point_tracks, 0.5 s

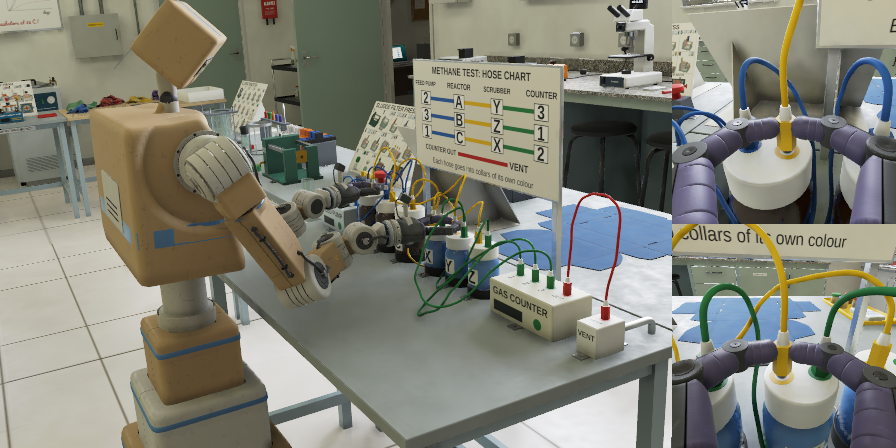R 279 -5 1695, 96 -15 24, 28 25 -93, 7, tips 0 -13 130, 0 11 131. L 106 -108 2028, 75 -24 61, 65 16 -74, 7, tips 0 13 130, 0 -11 131. Base. Camera 629, -7 -96 -28
0: (407.4, 229.1, 1.666)
1: (453.5, 219.5, 1.708)
2: (458.6, 222.5, 1.682)
3: (0.000, -0.013, 0.130)
4: (0.000, 0.011, 0.131)
10: (341.1, 193.3, 1.954)
11: (377.0, 184.4, 2.018)
12: (370.2, 183.2, 2.038)
13: (0.000, 0.013, 0.130)
14: (0.000, -0.011, 0.131)
base: (0.000, 0.000, 0.000)

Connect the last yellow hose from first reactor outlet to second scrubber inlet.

0: (407.5, 233.4, 1.668)
1: (454.2, 224.6, 1.707)
2: (458.0, 226.8, 1.689)
3: (0.000, 0.005, 0.117)
4: (0.000, -0.015, 0.110)
10: (341.1, 197.0, 1.956)
11: (376.1, 188.3, 2.023)
12: (371.1, 187.4, 2.038)
13: (0.000, -0.005, 0.117)
14: (0.000, 0.016, 0.110)
